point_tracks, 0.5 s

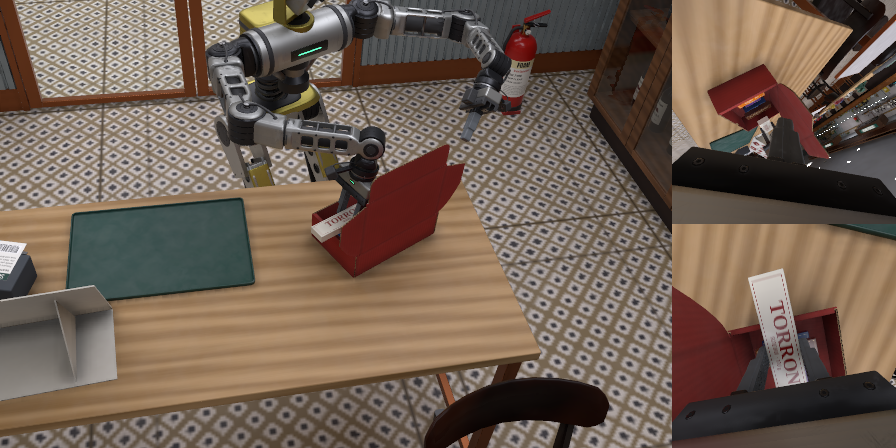R 30 -20 1779, -24 78 58, -61 -59 53, 42. L 330 -223 1863, -40 91 -14, 37 2 -93, 0. Base. Camera 1377, 5 -70 -71
0: (360.4, 174.2, 1.709)
1: (355.3, 222.1, 1.763)
2: (339.6, 207.2, 1.795)
10: (482.8, 93.2, 1.880)
11: (467.5, 134.6, 1.854)
12: (463.3, 135.4, 1.872)
base: (0.000, 0.000, 0.000)

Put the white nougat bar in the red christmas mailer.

0: (391.5, 160.4, 1.753)
1: (384.9, 206.9, 1.808)
2: (370.5, 194.1, 1.837)
10: (482.8, 93.1, 1.880)
11: (467.6, 134.5, 1.854)
12: (463.2, 135.3, 1.873)
